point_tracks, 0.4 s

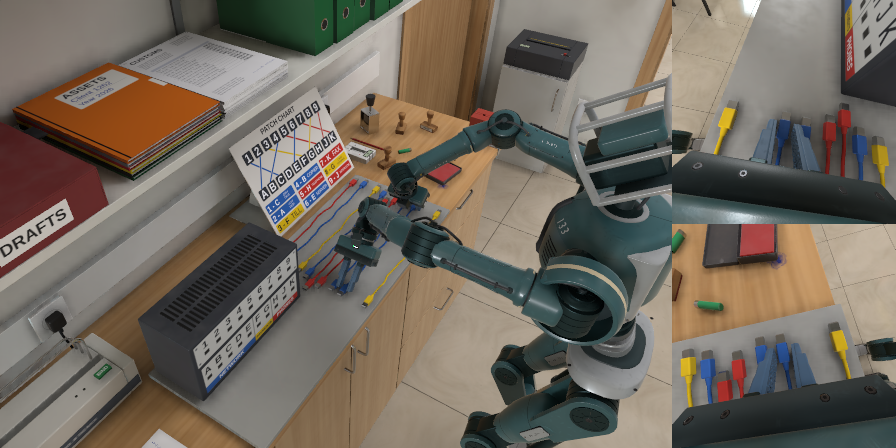R 239 -59 1756, 30 34 89, 84 36 -42, 22. L 25 160 1511, -34 94 10, -84 -35 42, 22. Base. Camera 1150, 0 -75 -66
0: (405.9, 188.2, 1.649)
1: (407.2, 201.5, 1.764)
2: (419.4, 206.1, 1.747)
10: (360.2, 241.3, 1.499)
11: (337.8, 280.7, 1.519)
12: (351.2, 287.0, 1.502)
base: (0.000, 0.000, 0.000)

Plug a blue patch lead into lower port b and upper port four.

0: (406.0, 189.5, 1.653)
1: (407.4, 202.5, 1.768)
2: (419.5, 207.2, 1.751)
10: (360.0, 242.9, 1.501)
11: (337.5, 282.2, 1.522)
12: (350.9, 288.4, 1.504)
